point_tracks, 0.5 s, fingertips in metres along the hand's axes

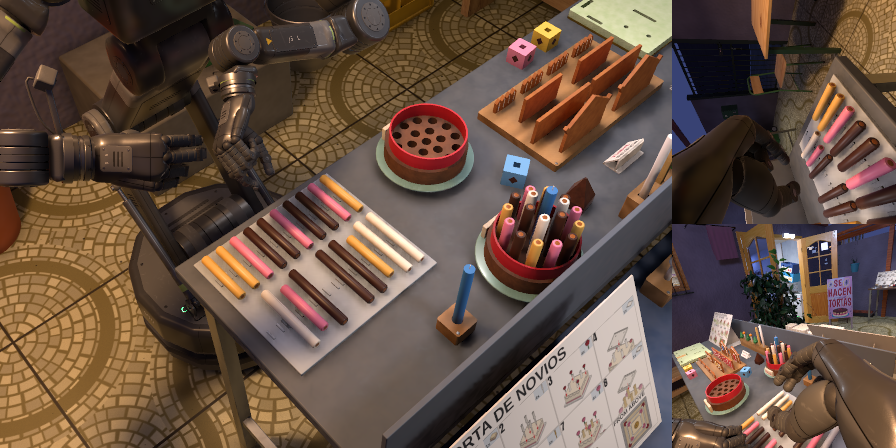R -216 -111 1071, 47 -13 87, 88 12 -45, 24, tips 15 27 124, 23 66 126, 7 66 125, -10 40 66, -21 39 60. L -132 -84 1309, 59 77 25, 61 -63 48, 12, tips 15 -28 124, 15 -65 125, 6 -44 75, -10 -40 66, -22 -39 60. Base. Camera 1932, 0 -62 -79
0: (123.3, 148.7, 0.966)
1: (171.4, 143.6, 1.081)
2: (195.7, 145.9, 1.061)
3 thumb: (0.015, 0.027, 0.124)
4 index: (0.023, 0.066, 0.126)
5 middle: (0.007, 0.066, 0.125)
6 ring: (-0.010, 0.040, 0.066)
7 little: (-0.021, 0.039, 0.060)
10: (215.5, 119.5, 1.279)
11: (265.1, 169.1, 1.316)
12: (253.1, 180.0, 1.301)
13 thumb: (0.015, -0.028, 0.124)
14 index: (0.015, -0.065, 0.125)
15 middle: (0.006, -0.044, 0.075)
16 ring: (-0.010, -0.040, 0.066)
17 little: (-0.022, -0.039, 0.060)
base: (0.000, 0.000, 0.000)

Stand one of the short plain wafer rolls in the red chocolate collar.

0: (123.5, 148.7, 0.966)
1: (171.6, 143.7, 1.081)
2: (195.9, 145.9, 1.061)
5 middle: (0.007, 0.065, 0.125)
10: (166.4, 164.9, 1.274)
11: (216.7, 215.3, 1.304)
12: (203.2, 226.2, 1.291)
14 index: (0.015, -0.066, 0.125)
15 middle: (0.006, -0.044, 0.074)
